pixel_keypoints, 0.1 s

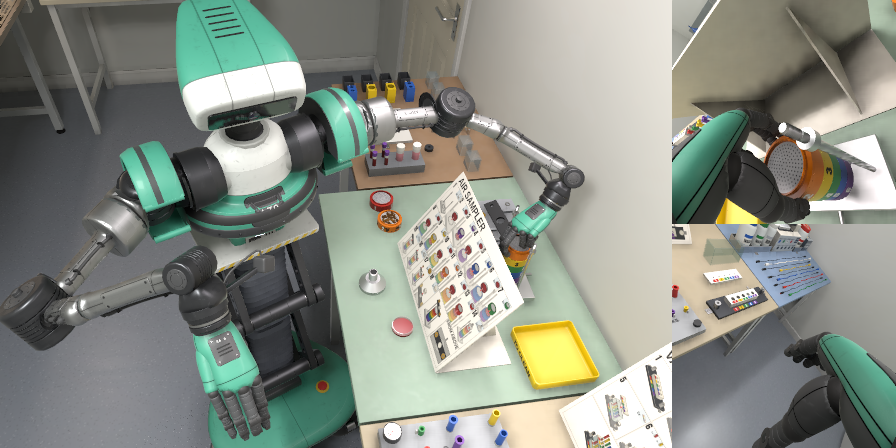R -138 258 830, -2 69 72, 50 63 -59, 96, tips 15 -12 123, 21 106 124, 4 106 125, -13 107 122, -28 104 102. L 476 58 1412, 4 77 63, 91 -29 30, 68, tips 15 -4 125, 24 -88 125, 7 -87 125, -10 -43 56, -22 -42 51. Base. Camera 1188, 2 -69 -72

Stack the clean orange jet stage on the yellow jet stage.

R401688500 L688475498695522499665538497t500501500i500499500m500499500r500500500l500500500
